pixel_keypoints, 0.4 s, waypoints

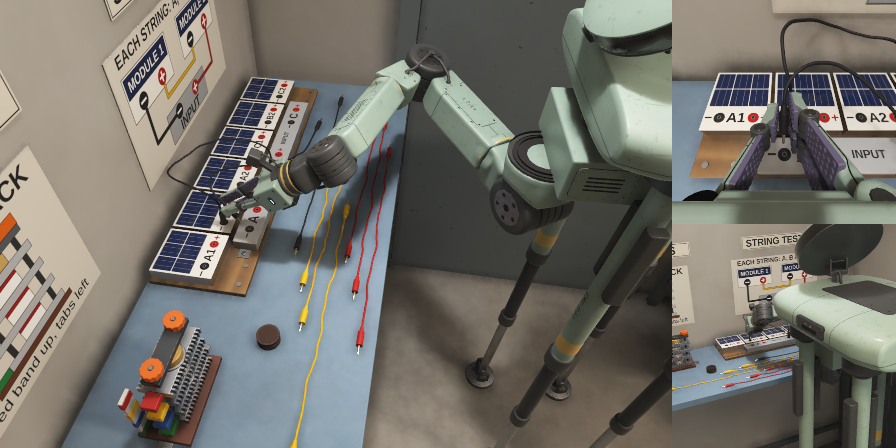R -204 -37 993, -80 29 52, 17 -72 67, 11. Camera 806, -1 -68 -74

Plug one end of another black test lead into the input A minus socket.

R442443504395479505399465501
